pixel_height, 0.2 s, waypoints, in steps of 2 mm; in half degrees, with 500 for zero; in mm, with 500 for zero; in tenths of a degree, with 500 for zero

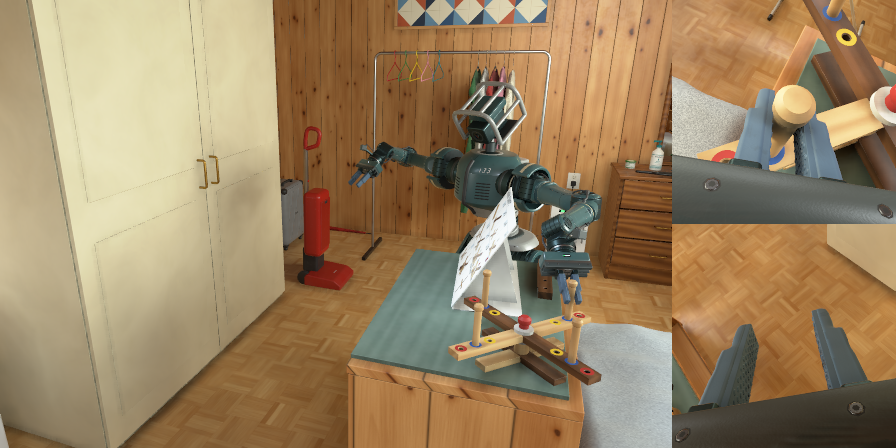R 77 521 2142, -64 58 -50, -62 0 79, 41. L 563 561 1125, -8 57 -81, -100 0 10, 16. Base. Camera 1544, 0 31 95, 100 1 0

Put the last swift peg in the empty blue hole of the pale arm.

L571297491500500500518 B500500500
